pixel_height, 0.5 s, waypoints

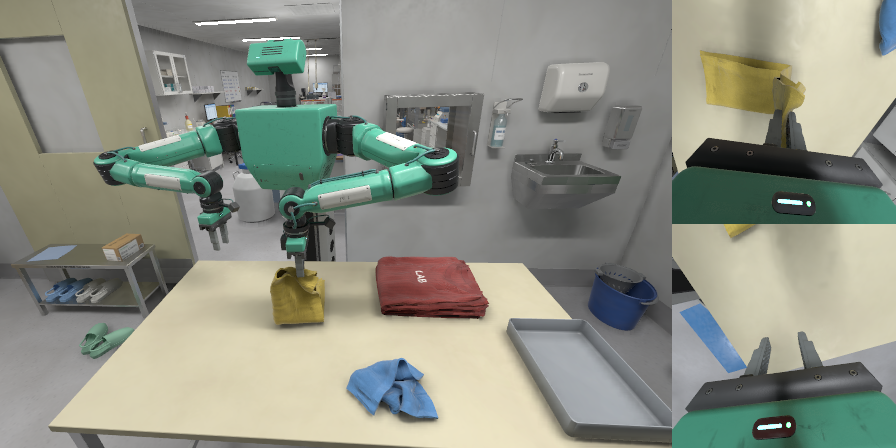R -407 478 913, 1 100 0, -25 0 -97, 41. L -119 486 740, 0 100 -1, -1 -1 -100, 8. Base. Camera 679, -2 42 91, 100 4 0

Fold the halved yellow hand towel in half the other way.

R220242200 L301269184500499500498 B500500500
